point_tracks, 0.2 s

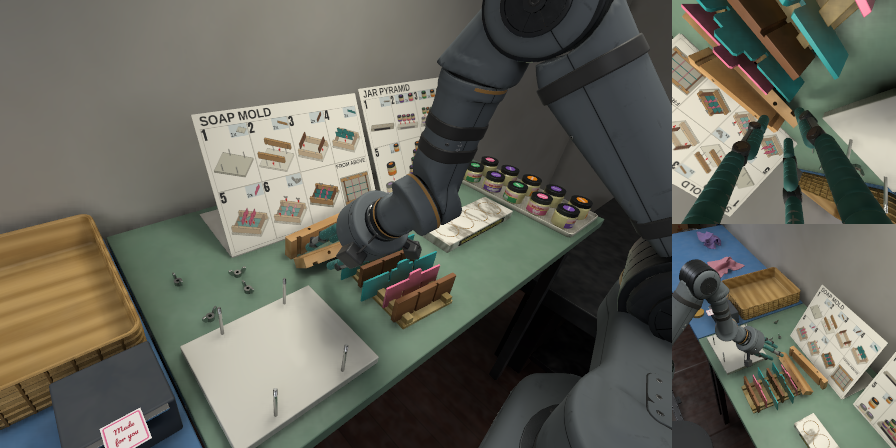R -18 50 734, -45 27 85, 37 92 -10, 48. Base. Camera 539, 8 -82 -57
0: (356.3, 233.1, 0.632)
1: (319.2, 232.4, 0.737)
2: (332.2, 264.9, 0.731)
base: (0.000, 0.000, 0.000)

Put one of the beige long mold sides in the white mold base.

0: (353.6, 234.2, 0.644)
1: (317.6, 233.3, 0.750)
2: (330.3, 265.2, 0.743)
